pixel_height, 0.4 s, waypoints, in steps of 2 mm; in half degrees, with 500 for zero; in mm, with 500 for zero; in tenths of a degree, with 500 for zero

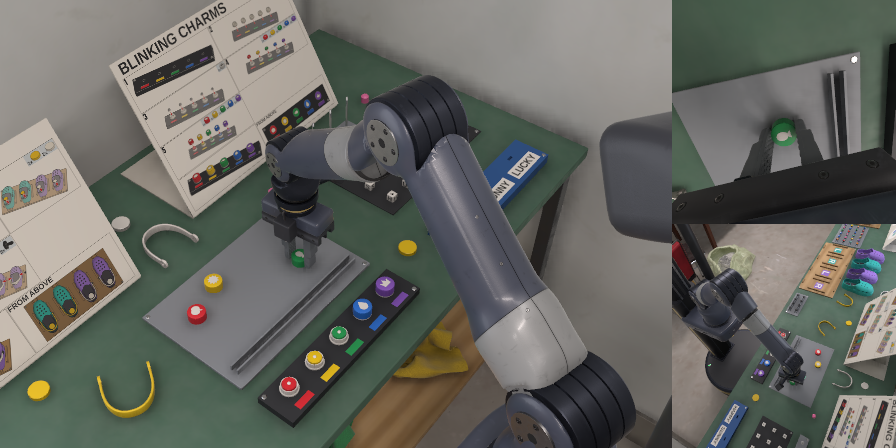R -60 1052 959, 1 100 1, 84 0 -55, 29. Base. Camera 1874, 0 71 70, 100 0 0

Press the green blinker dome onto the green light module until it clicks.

R302246427500519500491 B500500500
